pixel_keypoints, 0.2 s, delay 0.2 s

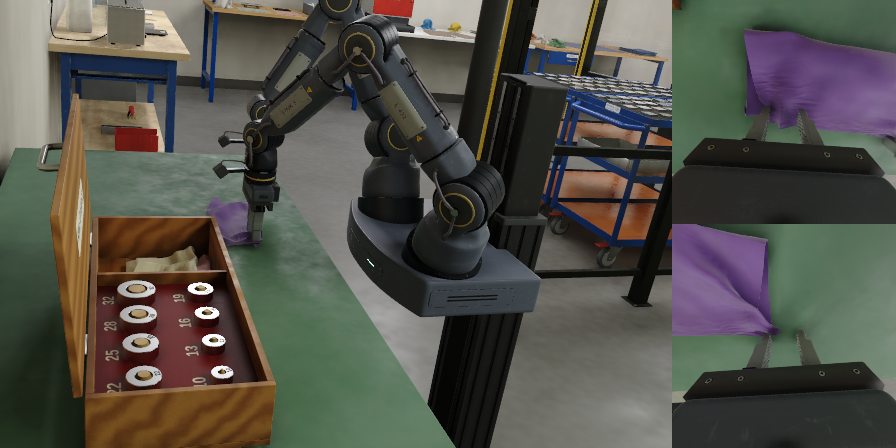R -204 -65 1741, -12 92 36, -29 -38 88, 36. L -183 15 1538, -14 90 41, -29 -44 85, 39. Base. Camera 616, 12 -92 -37

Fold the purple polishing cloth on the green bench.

R422393500421466503417456499 L421438492413504494419523490
